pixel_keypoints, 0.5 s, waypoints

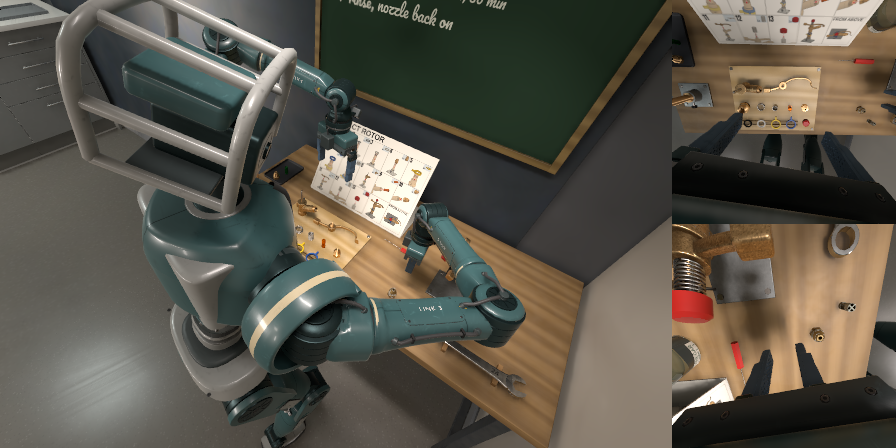R 226 119 935, -7 68 73, -50 62 -61, 32. L -4 -166 902, -7 68 73, 65 59 -48, 110. Base. Camera 850, 7 -68 -73

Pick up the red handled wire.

R587487596581518585573531591 L501357500513430500484396500 B500500500
